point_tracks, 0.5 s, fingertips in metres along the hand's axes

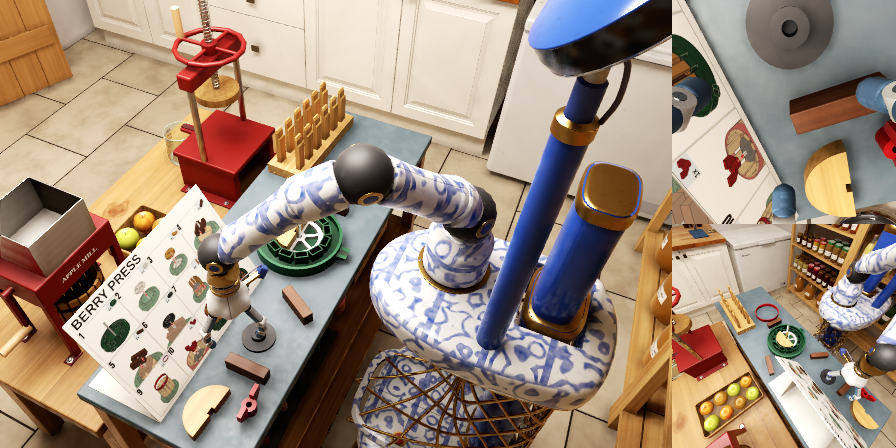R -219 220 1230, -2 66 75, 25 73 -64, 99, tips 0 -57 146, 50 29 146, -50 29 147. Base. Camera 1164, 1 -67 -74
0: (226.2, 293.4, 1.140)
1: (229.6, 302.6, 1.268)
2: (237.1, 349.3, 1.192)
3 thumb: (0.000, -0.057, 0.146)
4 index: (0.050, 0.029, 0.146)
5 middle: (-0.050, 0.029, 0.147)
base: (0.000, 0.000, 0.000)

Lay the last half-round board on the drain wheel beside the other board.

0: (194.1, 356.6, 1.070)
1: (182.4, 369.8, 1.182)
2: (224.7, 402.8, 1.137)
3 thumb: (0.000, -0.058, 0.146)
5 middle: (-0.050, 0.029, 0.146)
